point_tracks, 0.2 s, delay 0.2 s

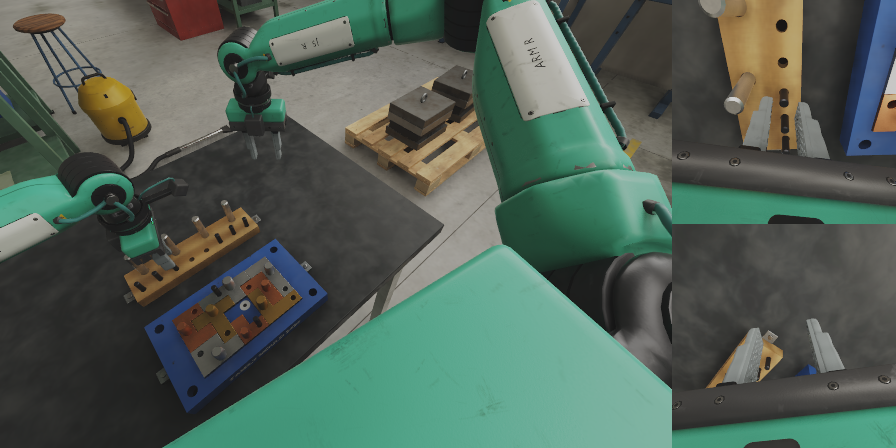R -162 -164 658, -2 61 80, 100 0 2, 45. L -344 68 576, 0 61 79, 51 69 -52, 24. Base. Camera 572, 0 -61 -79
0: (254.2, 103.0, 0.563)
1: (251.0, 151.8, 0.658)
2: (279.2, 152.0, 0.659)
10: (131.2, 220.2, 0.481)
11: (166.9, 265.0, 0.565)
12: (162.8, 248.9, 0.587)
base: (0.000, 0.000, 0.000)

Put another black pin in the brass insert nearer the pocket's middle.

0: (254.2, 103.0, 0.563)
1: (251.1, 151.7, 0.658)
2: (279.2, 152.0, 0.659)
10: (132.7, 220.8, 0.483)
11: (168.0, 265.2, 0.567)
12: (163.8, 249.1, 0.590)
